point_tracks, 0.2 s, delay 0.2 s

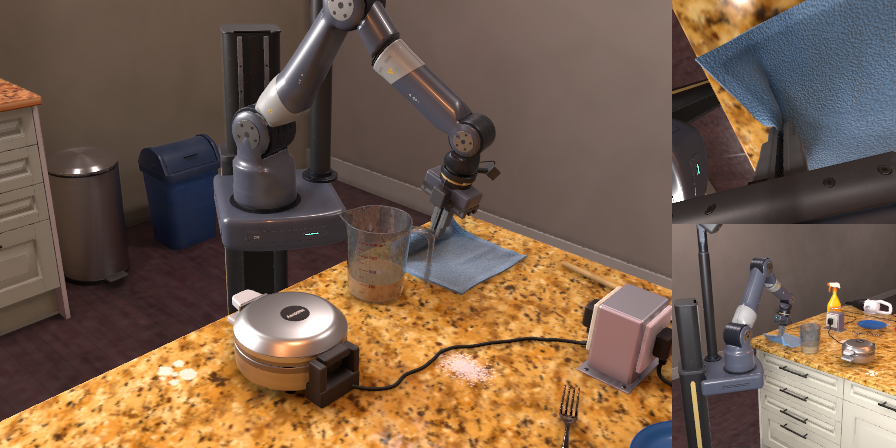R 205 12 1471, -21 79 58, 66 55 -51, 4. Camera 682, 2 -90 -43
0: (454.2, 180.4, 1.401)
1: (432.0, 225.8, 1.477)
2: (440.7, 232.4, 1.465)

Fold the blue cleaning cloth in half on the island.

0: (486.4, 194.8, 1.355)
1: (457.4, 236.6, 1.436)
2: (464.6, 243.2, 1.427)
